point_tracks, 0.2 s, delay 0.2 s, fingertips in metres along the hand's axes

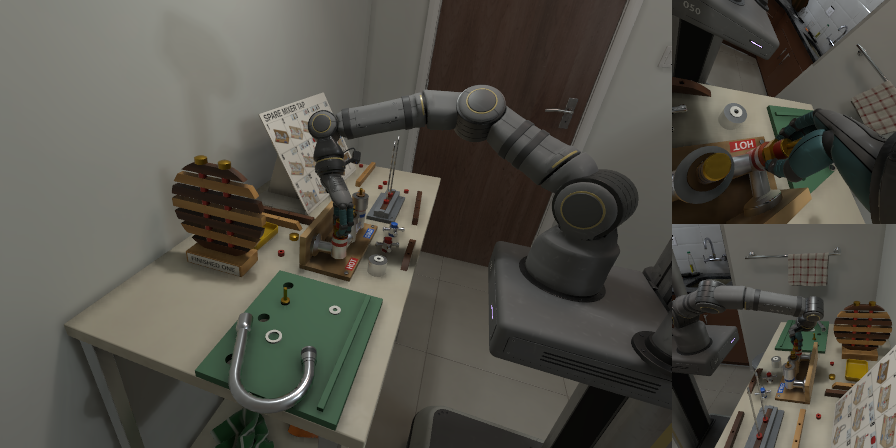R 8 8 794, -7 87 49, 32 48 -81, 22, tips 14 21 104, 20 57 105, 5 55 105. Base. Camera 493, 6 -87 -49
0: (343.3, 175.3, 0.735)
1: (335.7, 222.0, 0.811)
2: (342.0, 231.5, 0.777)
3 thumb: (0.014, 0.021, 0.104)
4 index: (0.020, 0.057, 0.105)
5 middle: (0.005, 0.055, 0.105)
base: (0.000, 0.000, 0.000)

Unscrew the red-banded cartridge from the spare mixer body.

0: (343.5, 175.6, 0.735)
1: (336.2, 222.2, 0.812)
2: (342.5, 231.9, 0.777)
3 thumb: (0.014, 0.020, 0.104)
4 index: (0.020, 0.058, 0.105)
5 middle: (0.005, 0.056, 0.105)
